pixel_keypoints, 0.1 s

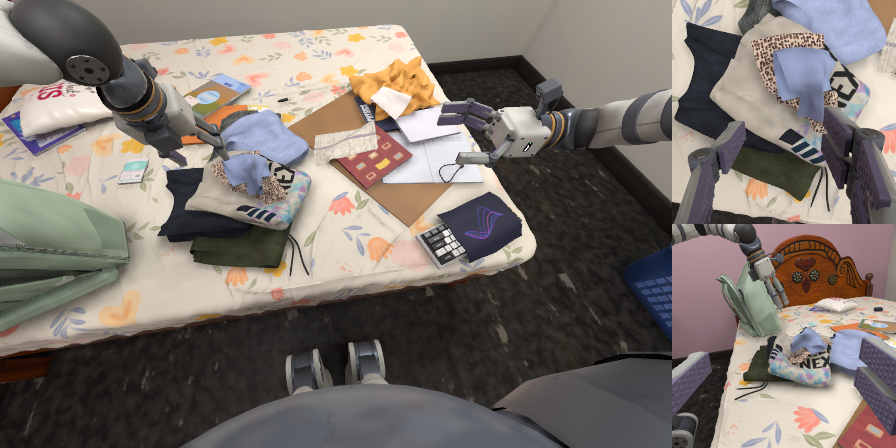R 206 -165 412, -100 0 8, 4 -83 55, 120. L -268 -140 443, -7 14 99, 94 -32 11, 70. Camera 593, 0 -46 -89

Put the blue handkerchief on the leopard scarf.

R679362500620403500602334500 L317334486384384490339403489
